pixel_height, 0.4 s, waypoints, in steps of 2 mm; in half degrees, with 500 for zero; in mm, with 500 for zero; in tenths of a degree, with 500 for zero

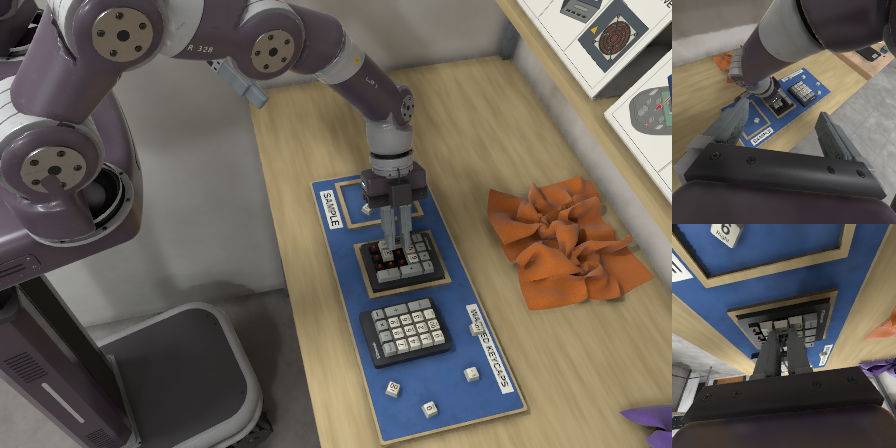R 104 770 559, 11 88 -45, 97 -1 23, 15. L -77 516 657, 71 53 -46, -54 -1 -84, 94. Base. Camera 1678, 0 79 61, 100 0 0

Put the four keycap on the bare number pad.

R396238454500499500515 L280076580500500500500 B500500500
